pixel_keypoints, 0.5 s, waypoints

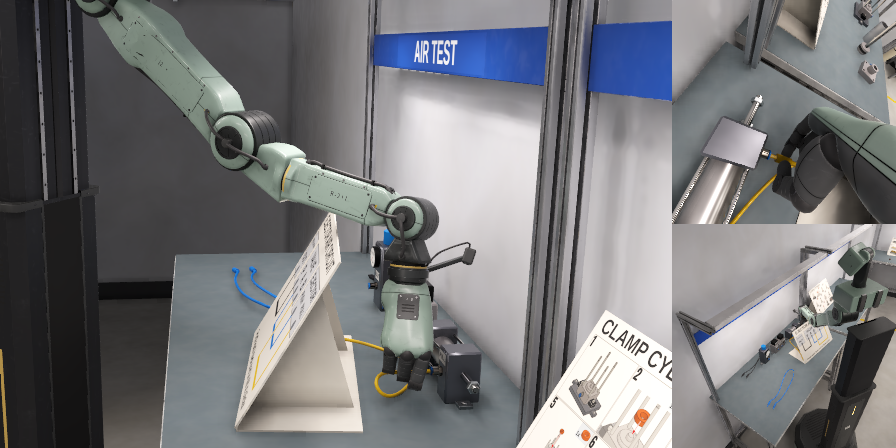R 123 250 1352, -3 79 61, -9 61 -79, 0, tips 22 43 127, 25 68 131, 8 54 76, -14 52 68. Base. Camera 565, 3 -98 -21

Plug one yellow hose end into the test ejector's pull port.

R588642505582715503582728503t504520488i504480486m500500500r500500500 B500500500
